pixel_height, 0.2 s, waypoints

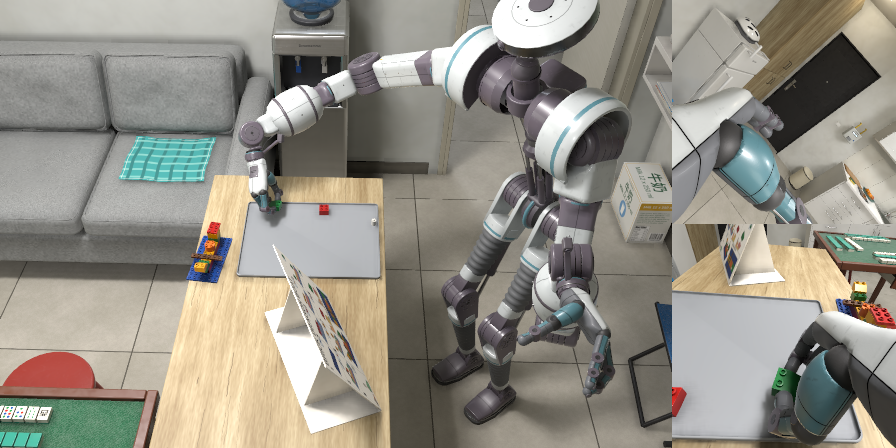R -192 1579 1764, 43 90 -11, -28 2 -96, 13, tips 25 34 133, 26 81 135, 9 53 89. L 416 1091 795, -71 16 -69, -70 0 71, 119, tips 21 14 152, 30 -130 154, 6 -130 154. Base. Camera 1616, 0 68 73, 100 0 0

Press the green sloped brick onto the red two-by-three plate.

R270205053499516500487t500504498i501494497m500500496 L557360524t500500500i500500500m500500500 B500500500
